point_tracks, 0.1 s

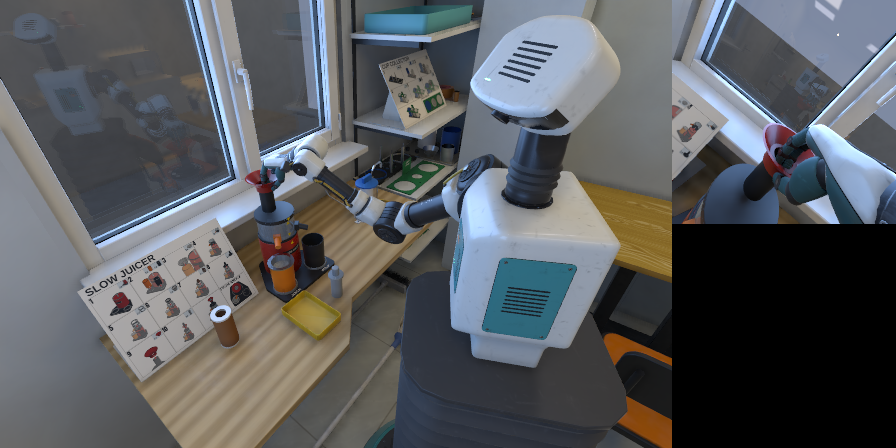R -214 -127 1139, -29 69 66, -82 -53 20, 8, tips 16 36 123, 24 59 125, 7 58 124, -10 43 56, -22 42 51. Base. Camera 884, -5 -82 -57
0: (276.2, 154.4, 1.060)
1: (273.1, 186.6, 1.137)
2: (266.5, 182.3, 1.142)
3: (0.016, 0.036, 0.123)
4: (0.024, 0.059, 0.125)
5: (0.007, 0.058, 0.124)
6: (-0.010, 0.043, 0.056)
7: (-0.022, 0.042, 0.051)
base: (0.000, 0.000, 0.000)

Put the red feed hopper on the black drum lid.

0: (276.7, 156.3, 1.063)
1: (272.6, 187.6, 1.141)
2: (267.8, 184.5, 1.145)
3: (0.017, 0.045, 0.120)
4: (0.022, 0.053, 0.123)
5: (0.006, 0.053, 0.122)
6: (-0.010, 0.043, 0.055)
7: (-0.021, 0.041, 0.052)
